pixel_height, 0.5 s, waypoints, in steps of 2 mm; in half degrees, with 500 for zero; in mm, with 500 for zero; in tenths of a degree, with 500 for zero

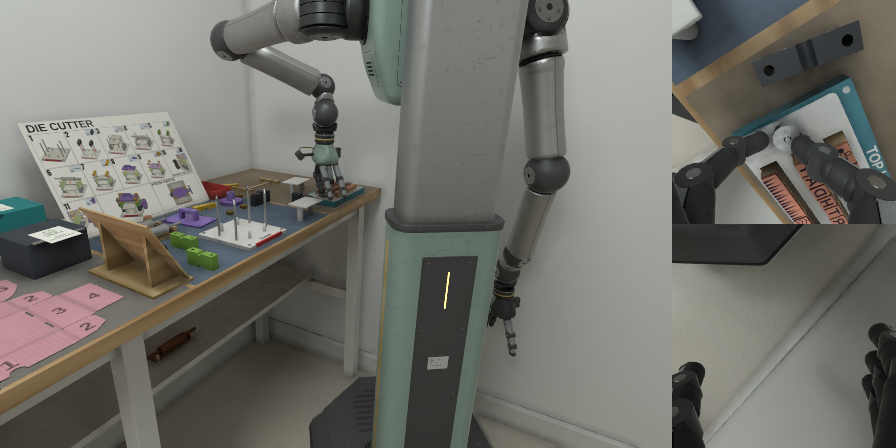R 530 774 1127, 5 100 1, -22 0 98, 126, tips 0 -75 145, 23 74 147, 0 74 147, -23 74 147. L -33 343 1262, -1 100 0, -46 0 89, 17, tips 0 15 142, 23 -97 134, 0 -20 146, -23 -99 133. Base. Camera 1207, 1 34 94, 100 -2 0

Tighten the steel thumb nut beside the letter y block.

R497335217500500500500t500500500i500500500m500500500r500500500 L322187435499500499517t500513503i500495495m500495500r500496497 B500500500
